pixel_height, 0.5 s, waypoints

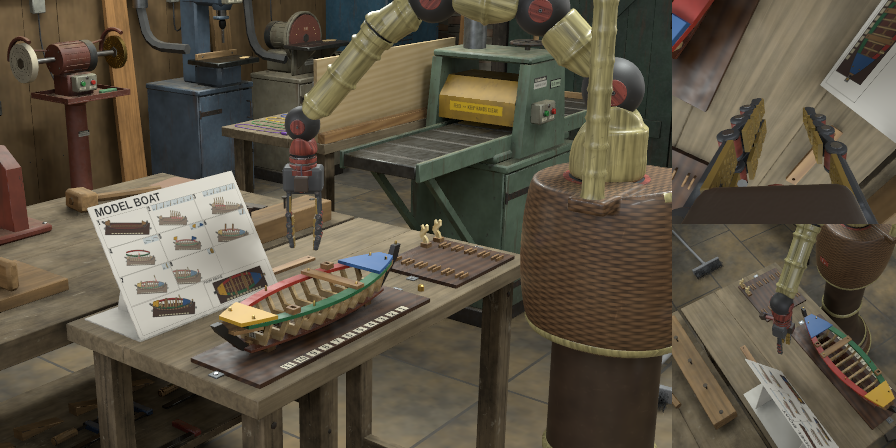R -77 718 2222, 0 100 0, -100 0 9, 44. Camera 828, 0 29 96, 100 0 0

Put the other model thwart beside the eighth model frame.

R289245047500569501500
